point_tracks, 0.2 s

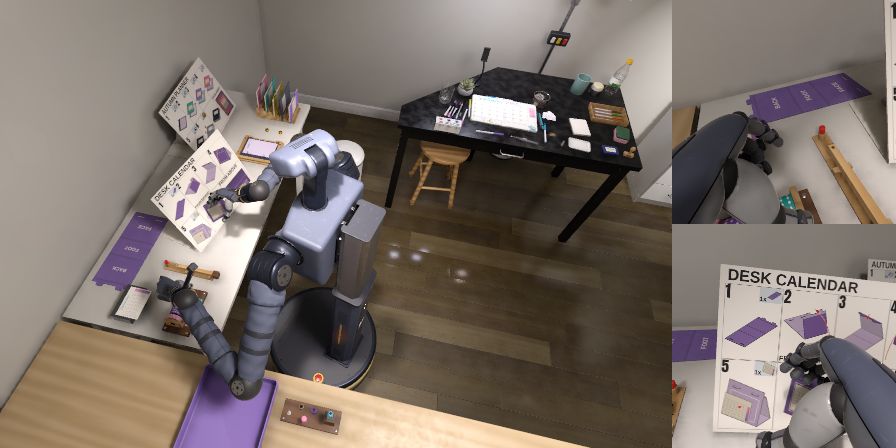R -453 -48 1612, -51 70 50, -71 -67 22, 68, tips 15 5 125, 21 88 126, 4 88 125, -13 89 121, -27 90 109. L -560 207 1496, -1 6 100, 96 26 0, 52, tips 16 -2 124, 15 -95 125, 6 -43 74, -10 -40 66, -21 -39 60. Base. Camera 2264, 4 -58 -81
0: (228.3, 187.1, 1.552)
1: (223.9, 218.2, 1.603)
2: (208.8, 202.9, 1.622)
3: (0.015, 0.005, 0.125)
4: (0.021, 0.088, 0.126)
5: (0.004, 0.088, 0.125)
6: (-0.013, 0.089, 0.121)
7: (-0.027, 0.090, 0.109)
10: (163.5, 284.2, 1.376)
11: (186.6, 284.1, 1.496)
12: (167.1, 278.7, 1.496)
13: (0.016, -0.002, 0.124)
14: (0.015, -0.095, 0.125)
15: (0.006, -0.043, 0.074)
16: (-0.010, -0.040, 0.066)
17: (-0.021, -0.039, 0.060)
base: (0.000, 0.000, 0.000)

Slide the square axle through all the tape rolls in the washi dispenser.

0: (228.1, 187.1, 1.553)
1: (223.7, 218.2, 1.603)
2: (208.6, 203.0, 1.622)
4: (0.021, 0.089, 0.126)
7: (-0.027, 0.091, 0.109)
10: (156.8, 271.3, 1.397)
11: (178.5, 276.8, 1.512)
12: (165.3, 270.0, 1.519)
13: (0.016, -0.015, 0.124)
14: (0.015, -0.083, 0.125)
15: (0.007, -0.044, 0.075)
17: (-0.021, -0.039, 0.059)
